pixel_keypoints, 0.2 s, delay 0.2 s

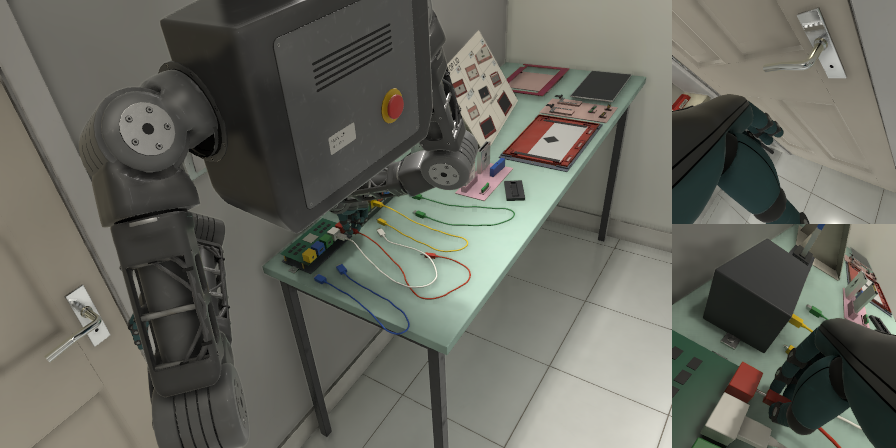R 48 12 1529, 11 78 62, 63 -53 56, 7, tips 15 34 124, 23 56 125, 6 56 125, -10 42 56. L -308 194 1042, 15 80 58, 96 -25 10, 96, tips 15 12 123, 21 -106 124, 4 -106 125, -13 -107 122. Base. Camera 949, -14 -81 -58

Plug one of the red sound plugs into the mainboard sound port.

R510452500512507503517501499t501511497i500494498m500495498r500499501 L317580500 B500500500
